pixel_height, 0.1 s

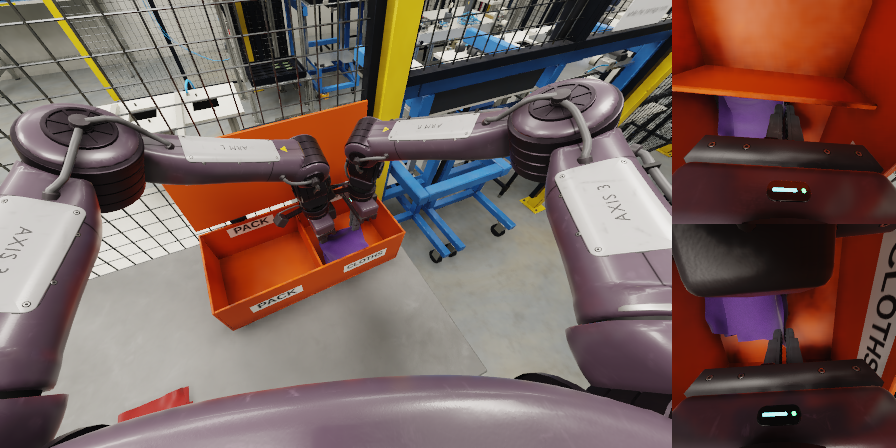R 53 575 432, -7 100 -6, -44 2 90, 5. L -38 577 389, 9 100 1, -43 3 90, 4. Base. Head -6 53. Camera 625, 0 80 60, 100 0 0

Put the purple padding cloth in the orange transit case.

R352223042501500500502 L320236041502500500496
